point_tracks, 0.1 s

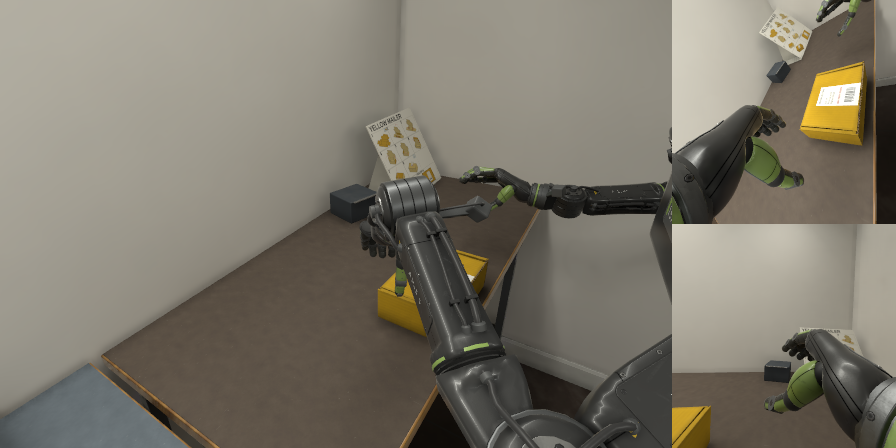R 353 -75 1042, -87 39 31, -32 -91 25, 80, tips 15 -1 124, 21 94 125, 4 94 125, -13 95 121, -28 96 107. L 99 76 687, 3 82 58, 8 57 -82, 80, tips 15 1 124, 21 -94 126, 4 -94 126, -13 -95 122, -28 -96 107. Base. Camera 1396, -4 -88 -46
0: (517.7, 174.2, 1.005)
1: (479.1, 211.5, 1.029)
2: (463.3, 177.0, 1.055)
3: (0.015, -0.001, 0.124)
4: (0.021, 0.094, 0.125)
5: (0.004, 0.094, 0.125)
6: (-0.013, 0.095, 0.121)
7: (-0.028, 0.096, 0.107)
10: (396.8, 208.6, 0.618)
11: (399.1, 288.0, 0.646)
12: (387.4, 249.2, 0.728)
13: (0.015, 0.001, 0.124)
14: (0.021, -0.094, 0.126)
15: (0.004, -0.094, 0.126)
16: (-0.013, -0.095, 0.122)
17: (-0.028, -0.096, 0.107)
base: (0.000, 0.000, 0.000)

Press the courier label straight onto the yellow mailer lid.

done
